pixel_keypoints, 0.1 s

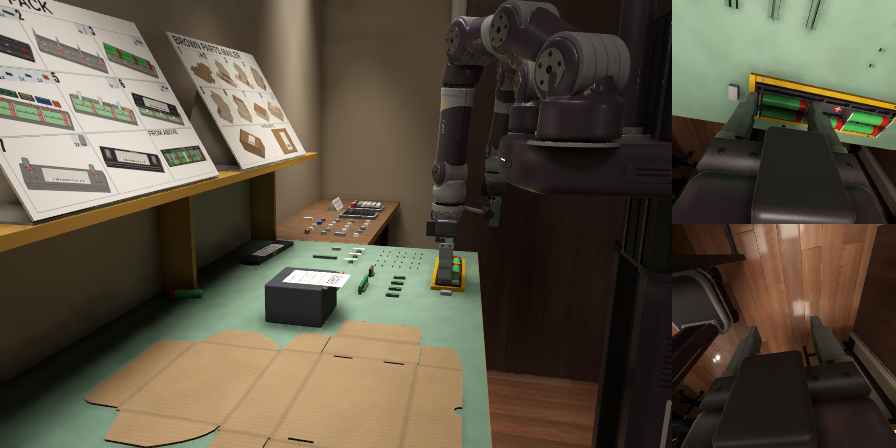R 500 -12 1658, -1 98 22, 22 -21 95, 72. L 251 103 1196, -1 98 20, 21 -20 96, 72. Base. Camera 384, 1 -98 -21

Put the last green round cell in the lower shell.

R658437500656497500654488500 L597483498594555482597564513
